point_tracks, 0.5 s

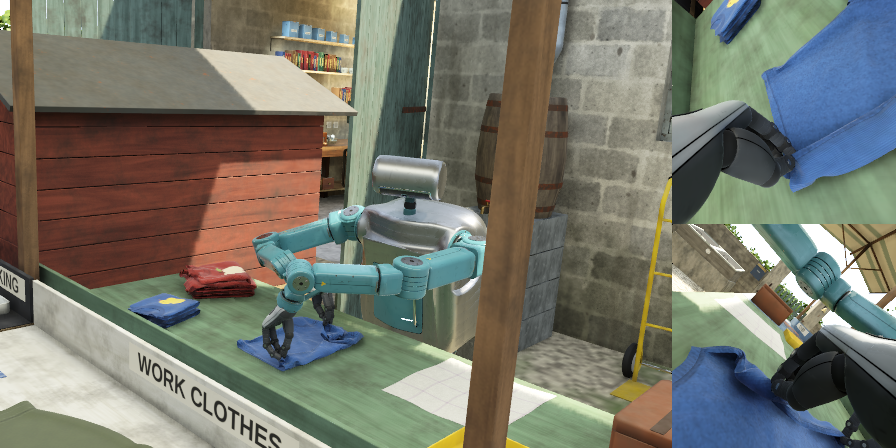R -26 270 1912, 26 95 -18, 60 -31 -74, 0, tips 16 47 121, 19 55 125, 4 53 124. L -133 328 1724, 18 98 6, 85 -12 -52, 0, tips 15 -48 121, 21 -57 125, 4 -54 124. Base. Camera 718, 6 -98 -20
0: (314.7, 278.3, 1.934)
1: (323.6, 320.2, 1.919)
2: (327.8, 318.7, 1.904)
3: (0.016, 0.047, 0.121)
4: (0.019, 0.055, 0.125)
5: (0.004, 0.053, 0.124)
10: (273.8, 306.7, 1.716)
11: (285.7, 352.8, 1.719)
12: (279.3, 353.0, 1.729)
13: (0.015, -0.048, 0.121)
14: (0.021, -0.057, 0.125)
15: (0.004, -0.054, 0.124)
base: (0.000, 0.000, 0.000)

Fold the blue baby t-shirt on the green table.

0: (306.0, 284.8, 1.960)
1: (317.0, 325.6, 1.938)
2: (320.9, 323.6, 1.923)
3: (0.019, 0.064, 0.113)
4: (0.020, 0.038, 0.117)
5: (0.004, 0.046, 0.121)
10: (268.6, 309.6, 1.728)
11: (283.5, 354.8, 1.725)
12: (277.3, 355.6, 1.736)
13: (0.018, -0.063, 0.113)
14: (0.020, -0.041, 0.118)
15: (0.005, -0.048, 0.121)
